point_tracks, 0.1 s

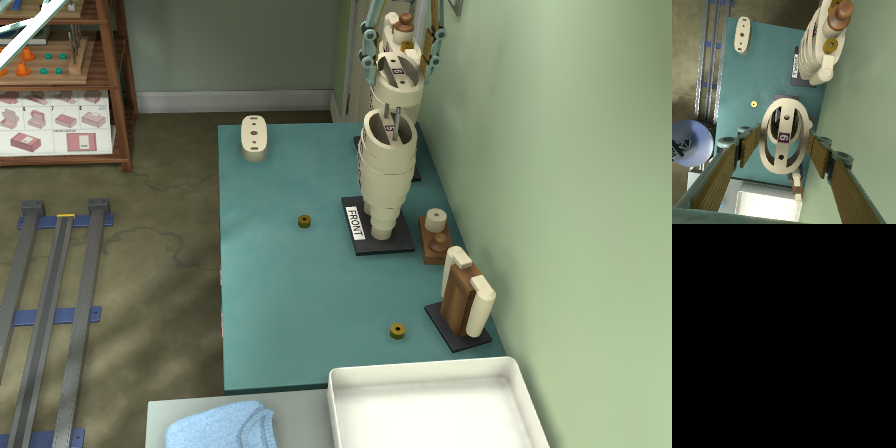R 108 -268 1281, -7 75 66, 98 -6 17, 82. Base. Camera 1010, 7 -75 -66
0: (406.7, 2.8, 1.201)
1: (368.6, 68.8, 1.272)
2: (425.8, 67.6, 1.290)
base: (0.000, 0.000, 0.000)

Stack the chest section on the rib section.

0: (406.0, 4.5, 1.205)
1: (371.1, 70.5, 1.276)
2: (422.7, 69.2, 1.291)
